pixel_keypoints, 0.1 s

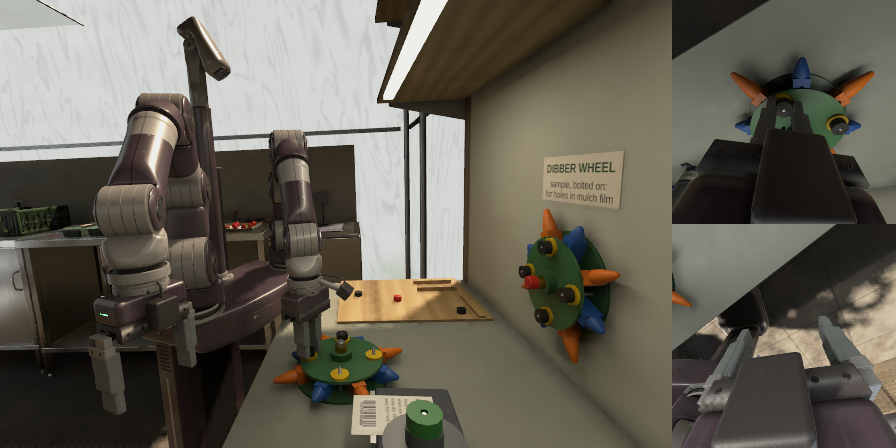R -243 205 442, 5 99 14, -42 15 -89, 94. L -55 252 674, 4 99 15, 59 -15 79, 24. Base. Camera 403, -4 -99 -15

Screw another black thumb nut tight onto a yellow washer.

R307598500 L469599501476679488469685516 B500500500
